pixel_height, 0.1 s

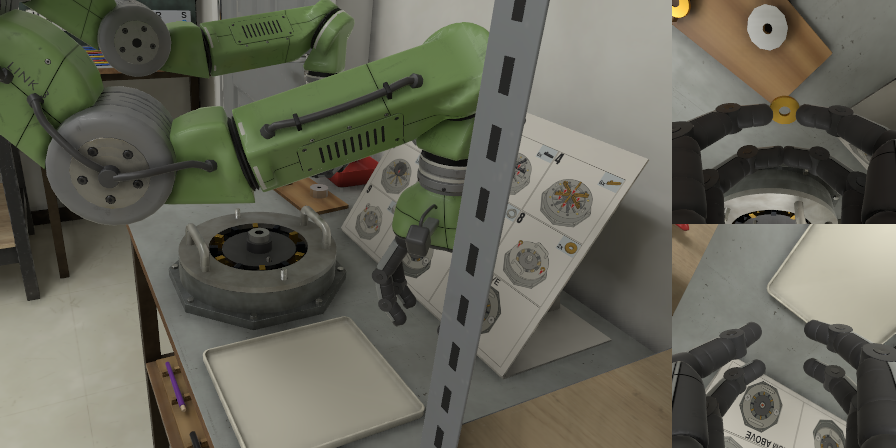R 120 362 528, -1 100 0, -91 0 41, 34, tips 18 -25 146, 18 25 147, -18 25 147, -18 -25 146. L -10 395 985, -1 100 -9, 96 -1 -27, 16, tips 19 16 131, 18 -16 131, -18 -6 130, -18 6 130. Base. Camera 472, 3 44 90, 100 -6 0

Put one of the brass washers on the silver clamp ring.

R426310110500500500499t500500500i500500500m500500500r500500500 L313170102500501501485t500492495i500513494m500509494r500491494 B500500500
